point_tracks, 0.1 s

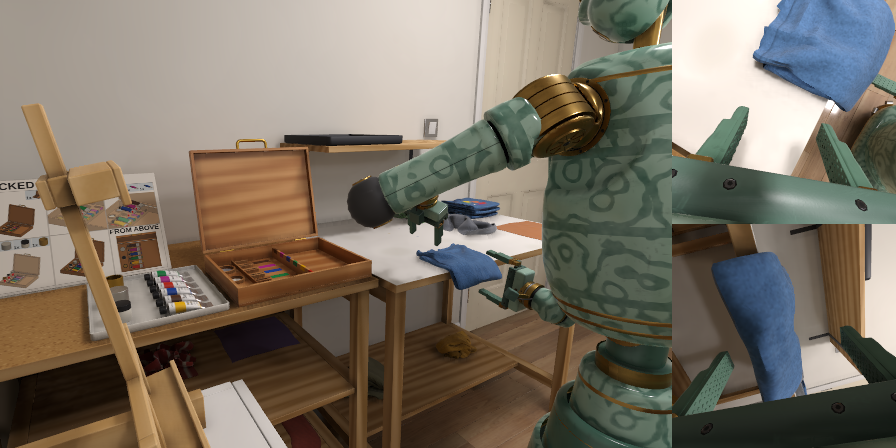R 426 137 1150, -52 -32 79, 6 -94 -34, 110. L 244 29 1123, 16 72 67, 71 39 -59, 70. Base. Camera 397, 0 -97 -23
0: (524.9, 291.2, 1.055)
1: (482.7, 292.5, 1.172)
2: (491.2, 250.9, 1.128)
10: (423.5, 200.4, 1.042)
11: (438.3, 240.5, 1.096)
12: (410.7, 227.1, 1.149)
base: (0.000, 0.000, 0.000)

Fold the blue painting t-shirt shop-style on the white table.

0: (524.0, 294.3, 1.060)
1: (481.3, 292.3, 1.177)
2: (492.1, 252.0, 1.127)
10: (423.5, 200.4, 1.042)
11: (438.4, 240.5, 1.096)
12: (410.8, 227.1, 1.149)
